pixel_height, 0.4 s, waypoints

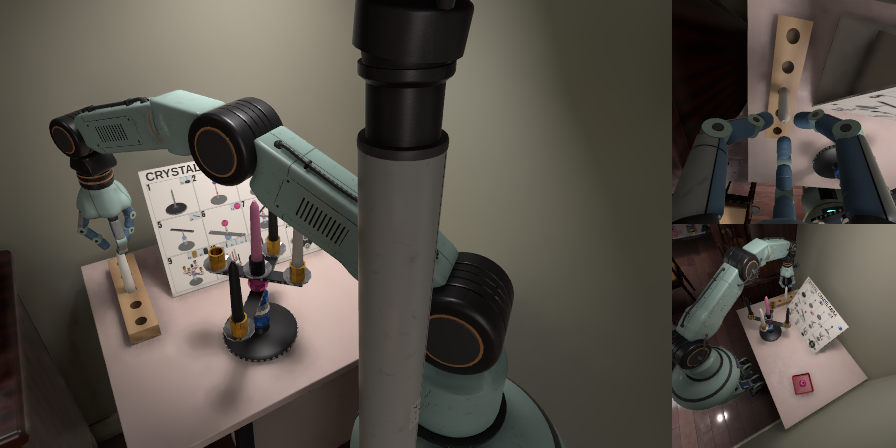R -421 596 700, 0 100 1, 98 0 19, 27, tips 0 -22 145, 18 11 145, -18 11 145. Base. Camera 769, 4 59 80, 100 -7 0

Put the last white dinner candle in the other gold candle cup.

R124268098500500500503t500499502i501501501m498501501 B500500500
